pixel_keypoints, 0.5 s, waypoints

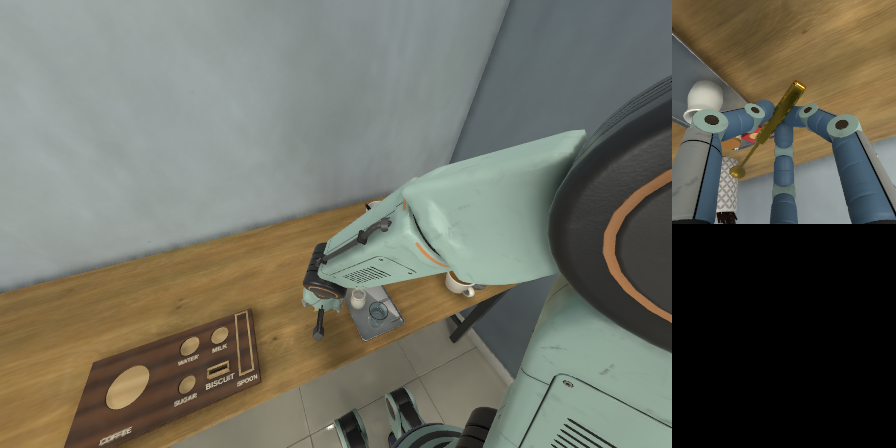R -39 196 594, -11 47 88, -81 -56 20, 7, tips 0 -18 147, 6 5 145, -8 4 144. Base. Head -22 43. Camera 664, 0 -73 -68

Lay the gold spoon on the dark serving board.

R419637472433654469426655457t500513494i498489496m501493497 B500500500
